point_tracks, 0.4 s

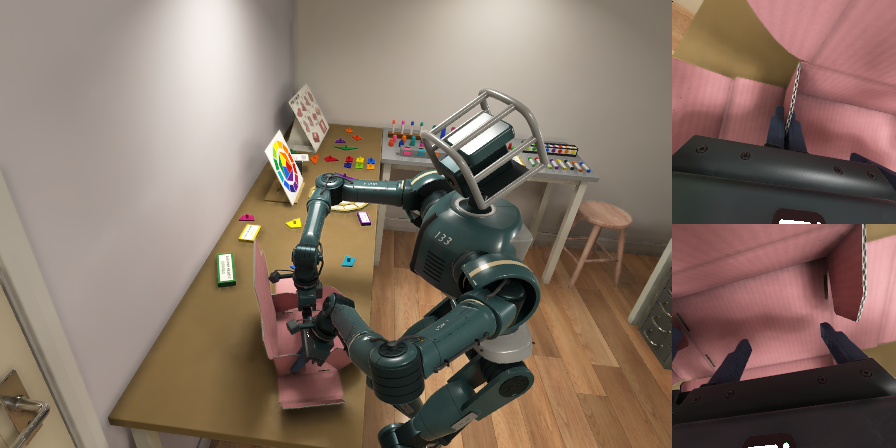R -87 262 1223, -5 85 52, -15 -52 84, 97. L -101 356 1092, -52 76 39, -15 -53 84, 3. Base. Camera 916, 5 -85 -52
0: (304.6, 282.7, 1.161)
1: (305.9, 331.1, 1.174)
2: (302.4, 302.1, 1.272)
10: (318.7, 332.9, 1.046)
11: (294.4, 361.1, 1.102)
12: (295.0, 368.3, 1.083)
base: (0.000, 0.000, 0.000)

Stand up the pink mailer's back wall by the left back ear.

0: (318.0, 261.1, 1.163)
1: (310.4, 305.8, 1.184)
2: (307.1, 285.5, 1.257)
10: (317.8, 335.2, 1.048)
11: (294.2, 363.0, 1.106)
12: (294.9, 370.7, 1.086)
